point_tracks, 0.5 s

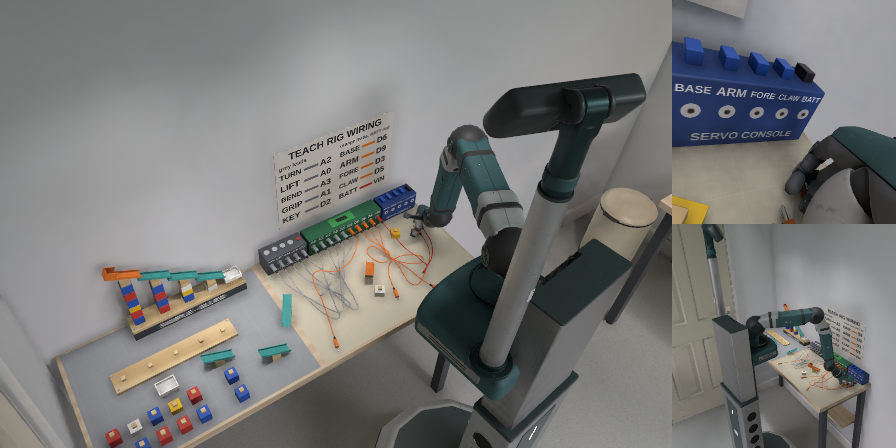R 266 14 2024, -30 61 73, 24 -70 68, 18, tips 17 24 106, 17 71 107, 6 44 74. Base. Camera 1449, 1 -70 -71
0: (426.9, 205.2, 1.936)
1: (411.5, 231.1, 2.011)
2: (413.2, 223.2, 2.037)
3: (0.017, 0.024, 0.106)
4: (0.017, 0.071, 0.107)
5: (0.006, 0.044, 0.074)
base: (0.000, 0.000, 0.000)

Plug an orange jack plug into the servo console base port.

0: (436.2, 215.1, 1.917)
1: (415.3, 233.8, 2.004)
2: (417.4, 229.9, 2.016)
3: (0.018, 0.040, 0.101)
4: (0.020, 0.055, 0.102)
5: (0.006, 0.044, 0.069)
